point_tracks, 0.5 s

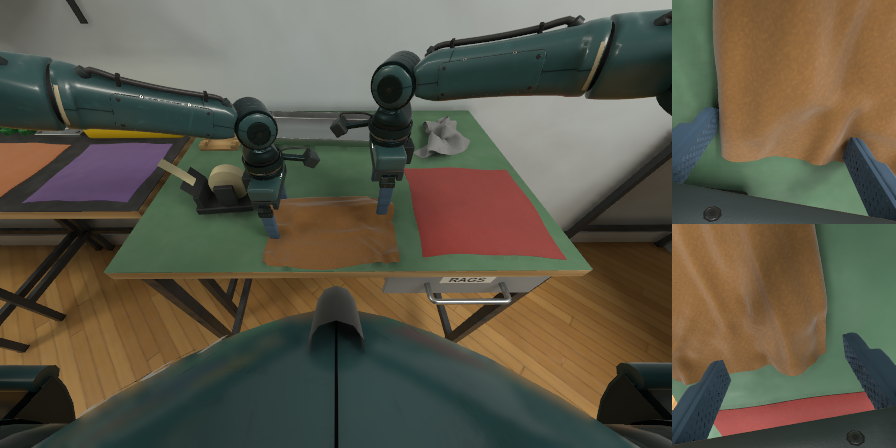R 90 -68 499, 1 64 76, 0 -76 64, 89. L -127 -22 532, 0 63 77, -1 77 -63, 99. Base. Head 0 50. Camera 1227, 0 -64 -77
0: (386.9, 137.4, 0.408)
1: (381.4, 209.5, 0.464)
2: (375.3, 173.7, 0.535)
10: (265.2, 169.1, 0.439)
11: (272.7, 234.5, 0.494)
12: (281.5, 194.2, 0.570)
base: (0.000, 0.000, 0.000)
head: (0.001, 0.872)

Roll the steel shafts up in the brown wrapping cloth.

0: (386.8, 137.3, 0.408)
1: (381.4, 209.5, 0.464)
2: (375.2, 173.6, 0.535)
10: (265.5, 168.8, 0.443)
11: (274.0, 229.6, 0.506)
12: (280.8, 196.3, 0.568)
head: (0.003, 0.872)
